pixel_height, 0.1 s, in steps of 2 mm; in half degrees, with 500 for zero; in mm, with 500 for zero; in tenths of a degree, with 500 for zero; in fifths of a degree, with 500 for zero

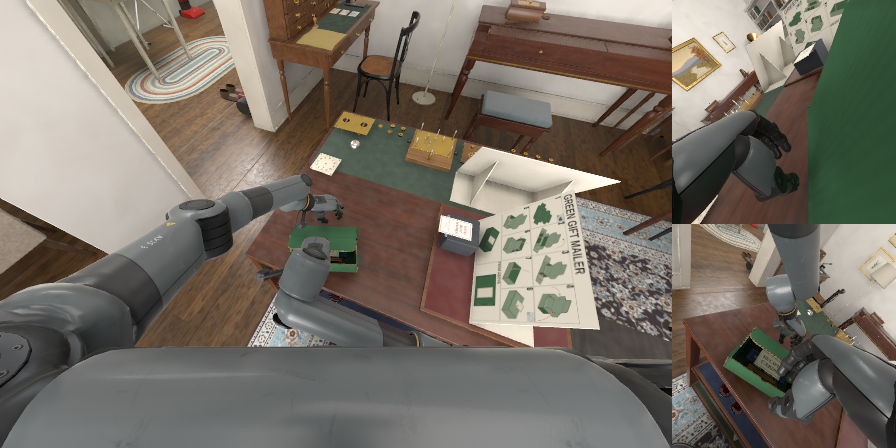R -61 590 240, 0 100 -6, 7 6 100, 32, tips 17 23 124, 26 71 124, 6 71 124, -15 71 121. L -17 754 497, 17 98 7, -91 18 -37, 31, tips 17 -23 123, 26 -70 125, 6 -71 125, -15 -71 121. Base. Head 0 58. Camera 1628, 0 85 53, 100 0 0

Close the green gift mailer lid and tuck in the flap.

R312264519500500500501t500500500i500500500r500500500 L331217437500500500499t500500500i500501499m500500500r500500500 B500500500 E500500
